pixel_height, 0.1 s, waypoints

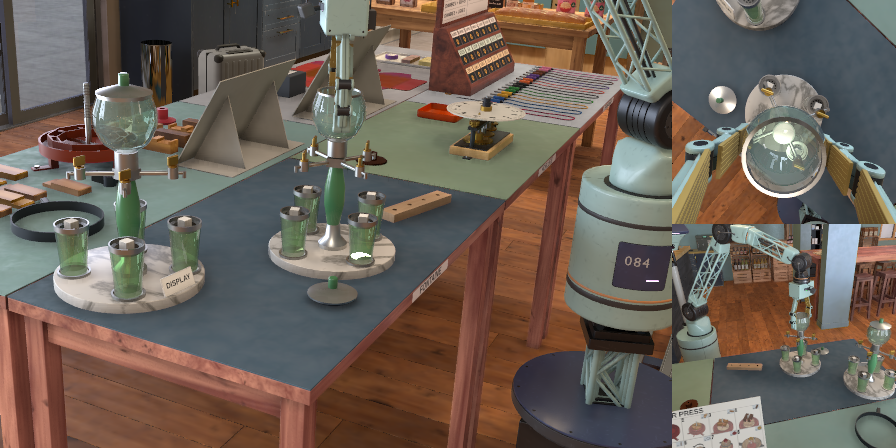R 27 440 1752, 0 100 0, -10 0 100, 106. Camera 738, 2 36 93, 100 -5 0

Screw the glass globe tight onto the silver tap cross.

R339113298500578500498
